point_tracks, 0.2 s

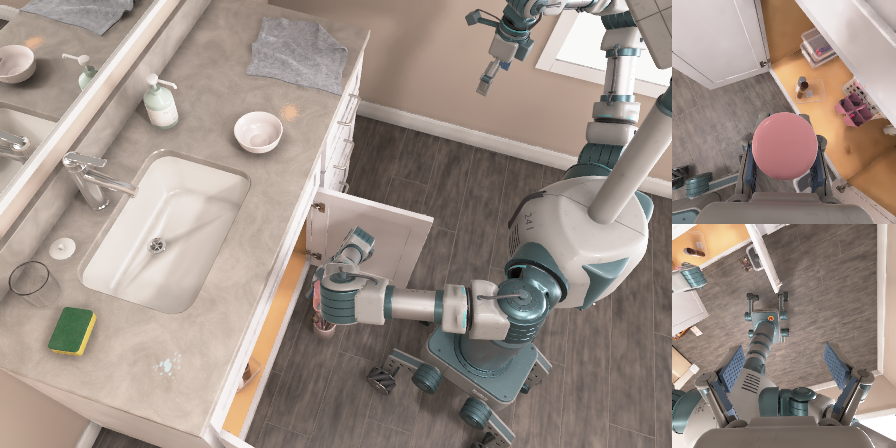R 357 -327 1195, -6 52 85, 60 -67 45, 96. L -54 211 1475, -53 75 40, -65 -66 38, 36. Base. Camera 2046, 6 -52 -85
0: (509.8, 36.2, 1.093)
1: (479.6, 93.7, 1.169)
2: (503.3, 66.0, 1.221)
10: (338.4, 267.7, 1.426)
11: (309.5, 291.1, 1.485)
12: (322.0, 305.2, 1.464)
base: (0.000, 0.000, 0.000)

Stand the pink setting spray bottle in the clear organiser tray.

0: (510.2, 35.6, 1.094)
1: (480.0, 93.0, 1.171)
2: (503.6, 65.4, 1.223)
10: (337.6, 265.5, 1.467)
11: (311.2, 290.8, 1.522)
12: (322.2, 301.7, 1.506)
